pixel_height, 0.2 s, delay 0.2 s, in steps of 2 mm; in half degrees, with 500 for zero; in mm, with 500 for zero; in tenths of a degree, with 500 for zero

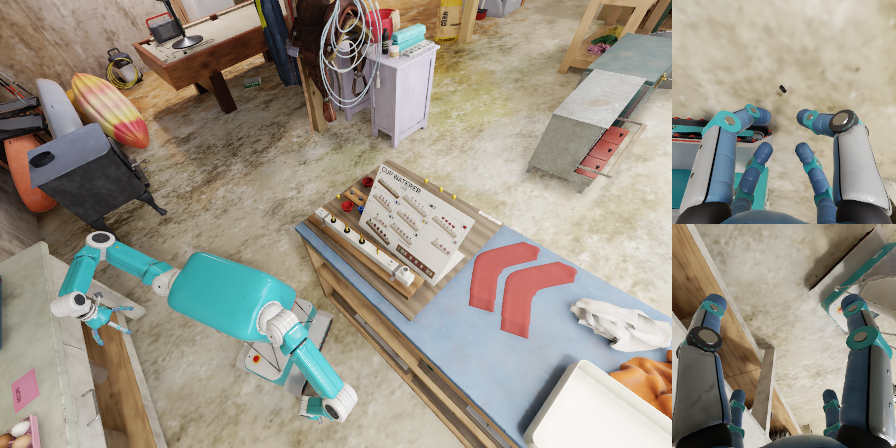R -1018 993 373, 1 100 -1, 92 -1 -39, 126, tips 0 -73 123, 72 0 123, 0 72 123, -72 0 123. L -307 1563 126, 0 100 0, 46 0 -89, 38, tips 0 25 123, 26 0 123, 0 -26 123, -26 0 123. Base. Camera 1849, -11 78 62, 99 14 0

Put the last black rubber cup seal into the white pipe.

R116324428t500500500i500500500m500500500r500500500 L313408112500508501499t500500500i500500500m500500500r500500500 B500500500
